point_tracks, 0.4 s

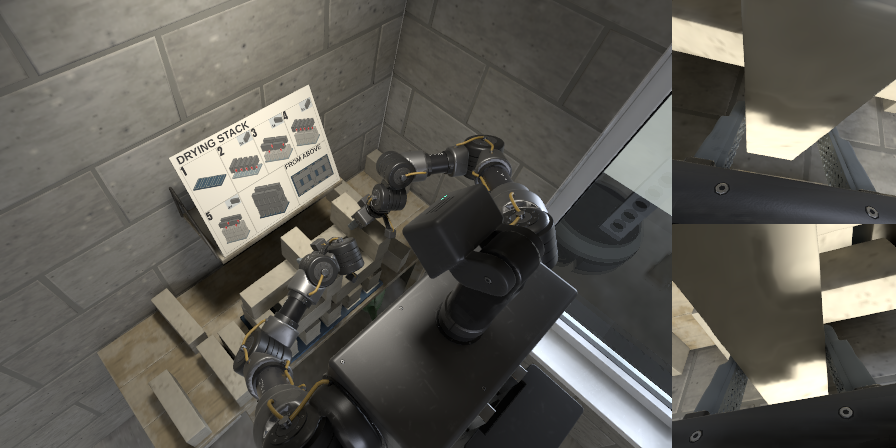R 74 -12 1299, -31 28 91, -73 54 -42, 60. L -73 87 1208, -47 5 88, -73 54 -42, 60. Base. Camera 2068, 5 -56 -83
0: (374.6, 206.8, 1.190)
1: (368.3, 212.2, 1.316)
2: (349.7, 226.1, 1.283)
10: (328.5, 254.5, 1.102)
11: (298.5, 261.8, 1.191)
12: (319.8, 245.8, 1.225)
base: (0.000, 0.000, 0.000)

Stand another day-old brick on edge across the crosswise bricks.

0: (375.9, 206.3, 1.181)
1: (368.1, 212.4, 1.305)
2: (351.8, 224.7, 1.276)
10: (333.6, 252.1, 1.099)
11: (304.5, 258.2, 1.190)
12: (323.1, 244.3, 1.219)
